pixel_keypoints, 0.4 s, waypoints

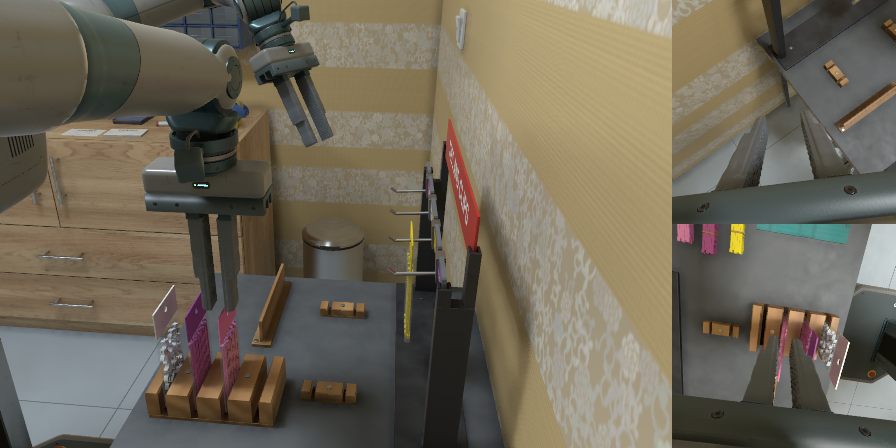R -137 87 669, 0 91 42, -99 -4 9, 15. L -34 -161 1025, 41 91 12, -56 35 -76, 40. Base. Camera 540, 1 -91 -42

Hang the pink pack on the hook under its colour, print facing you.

R377505523400639522373636521 L453275500 B500500500
